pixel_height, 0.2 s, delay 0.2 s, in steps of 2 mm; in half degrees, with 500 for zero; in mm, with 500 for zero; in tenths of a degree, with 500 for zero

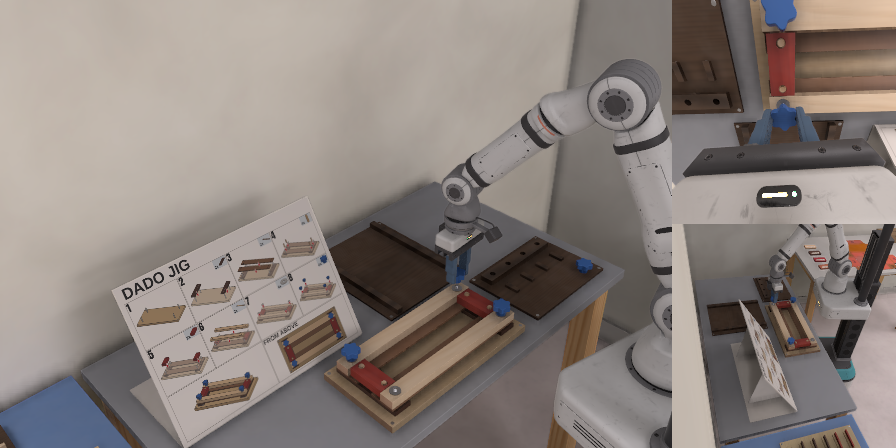R 228 976 1278, 0 100 0, -71 0 -71, 33. Base. Camera 1922, -2 55 84, 100 4 0

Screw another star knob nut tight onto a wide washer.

R457274471500500500467 B500500500
